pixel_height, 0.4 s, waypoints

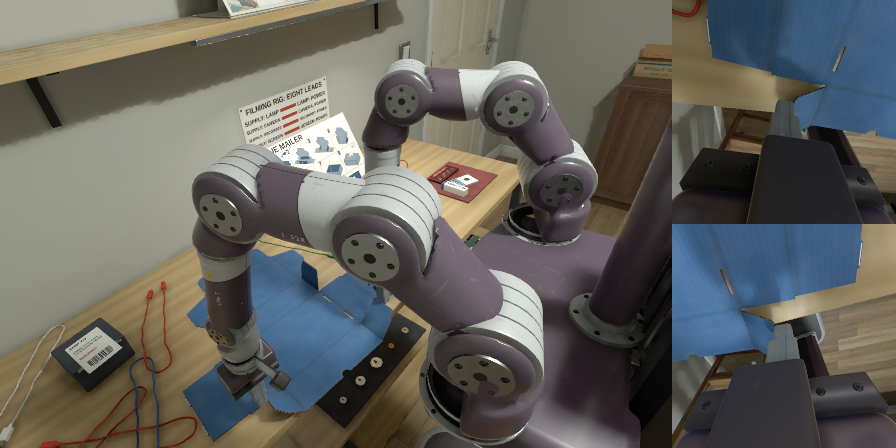R 54 686 636, 1 100 0, 73 0 68, 0. L -211 684 392, -1 100 -1, 73 1 69, 0. Base. Camera 751, -5 58 81, 100 9 0

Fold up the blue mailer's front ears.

R366309063500500501500 L280380063500500499500 B500500500
